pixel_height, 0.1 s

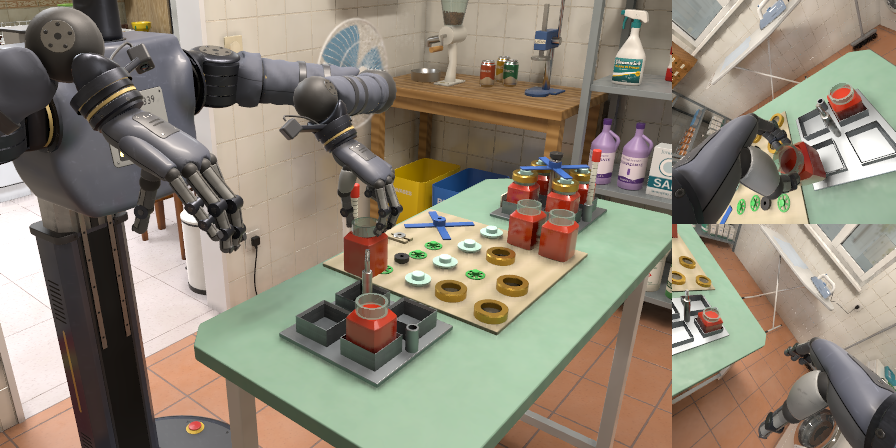R -166 270 625, 0 100 0, 96 0 -28, 96, tips 15 -12 123, 21 106 124, 4 106 125, -13 107 122, -28 104 102. L 46 404 951, 0 100 0, -86 0 51, 40, tips 15 -19 124, 24 -73 125, 6 -74 125, -10 -42 56, -22 -41 51. Base. Camera 557, 0 39 92, 100 1 0

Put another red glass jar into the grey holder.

R186228287 L346232154500500500486t501479496i499511498m500511497r500500500l500500500 B500500500
